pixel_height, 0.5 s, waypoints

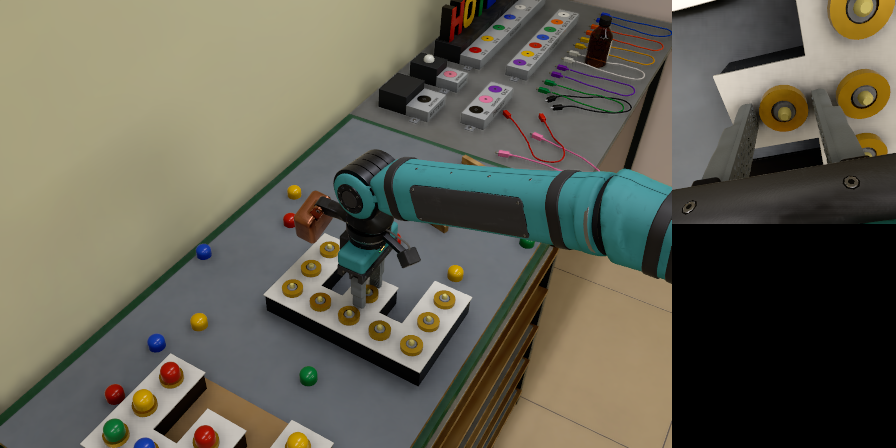R 39 863 819, 0 100 0, -54 0 -84, 44. Camera 927, -1 66 75, 100 2 0

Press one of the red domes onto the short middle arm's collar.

R374254107
